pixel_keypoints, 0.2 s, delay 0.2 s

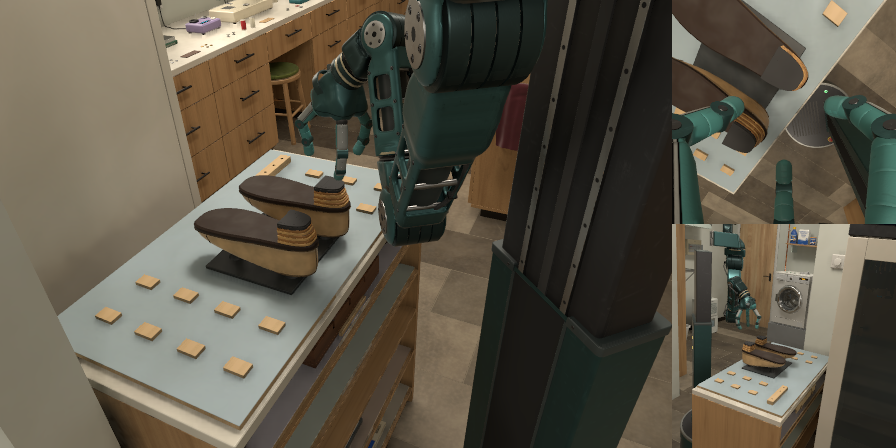R -1 -123 941, -6 76 65, 92 29 -26, 85, tips 0 -51 153, 44 26 152, -44 25 152. Base. Camera 664, -5 -82 -57

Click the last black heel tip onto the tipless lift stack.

R510307475474384479530413480t500500500i500501500m500500500 B500500500
